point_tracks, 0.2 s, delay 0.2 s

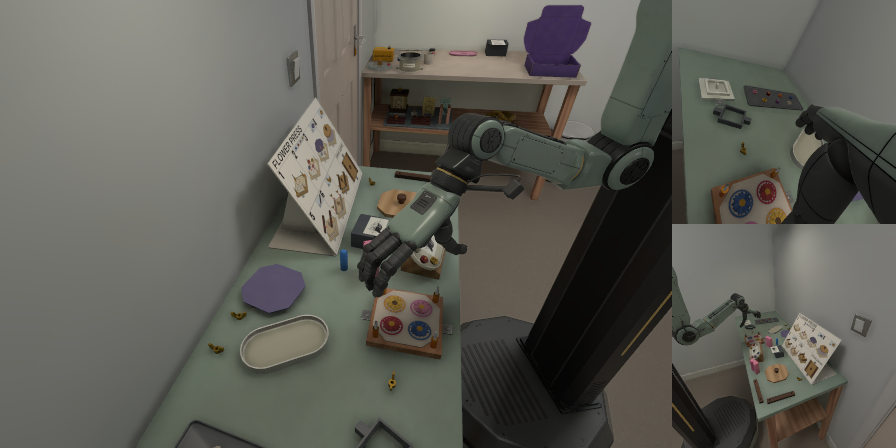R 156 94 684, 8 84 53, -87 32 -37, 115, tips 19 -44 126, 27 156 126, 5 156 127, -17 156 122. Base. Camera 677, -4 -78 -62
0: (422.2, 218.8, 0.620)
1: (447.1, 261.0, 0.709)
2: (389.5, 288.2, 0.659)
3: (0.019, -0.044, 0.126)
4: (0.027, 0.156, 0.126)
5: (0.005, 0.156, 0.127)
6: (-0.017, 0.156, 0.122)
base: (0.000, 0.000, 0.000)

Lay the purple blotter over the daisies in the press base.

0: (420.8, 218.8, 0.622)
1: (446.0, 260.8, 0.711)
2: (388.4, 288.0, 0.661)
3: (0.020, -0.044, 0.126)
4: (0.027, 0.155, 0.126)
5: (0.006, 0.155, 0.127)
6: (-0.016, 0.157, 0.123)
base: (0.019, -0.001, -0.150)
